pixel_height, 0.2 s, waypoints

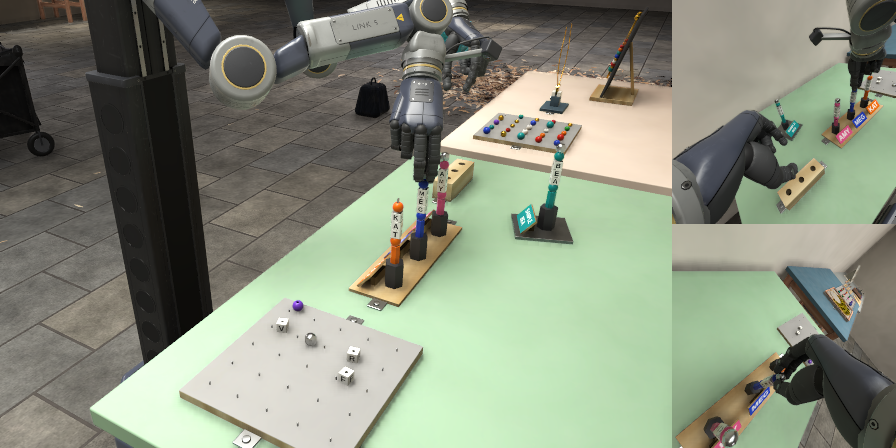R 138 340 819, 0 100 0, -15 0 -99, 6, tips 15 36 124, 24 57 125, 6 57 125, -10 42 56, -22 41 51. L 241 282 1130, -21 91 -36, -63 15 76, 18, tips 15 -23 124, 15 -71 126, 6 -43 74, -10 -40 66, -21 -39 59. Base. Camera 487, 0 47 88, 100 0 0

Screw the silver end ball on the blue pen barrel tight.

R424170147500496500494t500502500i500499500m500499500r500500500l500500500 L457083204500500500499t500500500i500501499m500500500r500500500l500500500 B500500500
